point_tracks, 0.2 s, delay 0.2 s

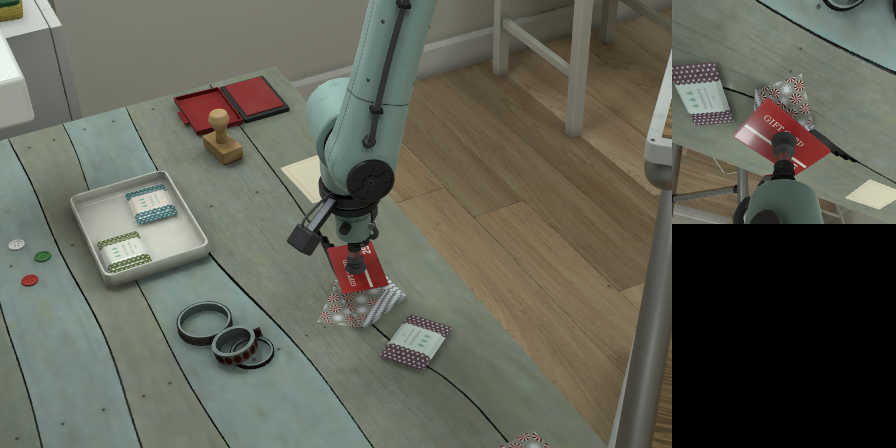R 23 53 1295, 6 79 61, -93 -17 31, 0. Camera 872, -6 -80 -60
0: (349.6, 184.2, 1.222)
1: (363.1, 270.3, 1.292)
2: (346.8, 267.2, 1.298)

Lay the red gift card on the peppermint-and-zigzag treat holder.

0: (355.0, 207.8, 1.240)
1: (367.9, 291.5, 1.309)
2: (351.8, 288.3, 1.315)
